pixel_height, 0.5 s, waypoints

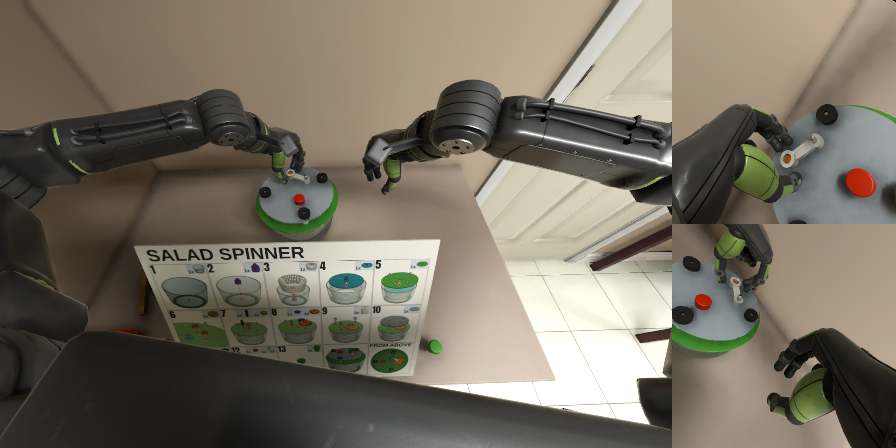R 89 366 349, 0 100 0, -44 0 90, 27, tips 15 26 124, 24 68 125, 6 68 125, -10 41 66, -22 39 60. L -109 419 430, 0 100 1, -47 0 -88, 33, tips 15 -22 124, 24 -71 125, 6 -71 125, -10 -40 66, -22 -39 60. Base. Head 9 56. Camera 561, 0 83 56, 100 0 0

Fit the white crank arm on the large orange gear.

R379180195500500500501t500500500i500501500m500501500r500500500l500500499 L289171142500500500485t500492500i500509500m500508500r500500500l500500500 B500500500
